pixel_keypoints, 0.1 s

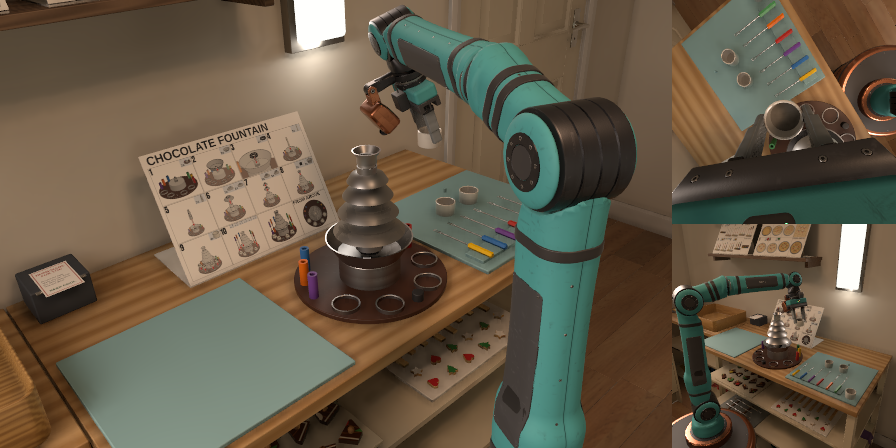R 195 -192 1269, 37 76 54, 34 43 -84, 49. Camera 729, -5 -88 -47

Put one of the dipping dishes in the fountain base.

R576265445586339447601352452
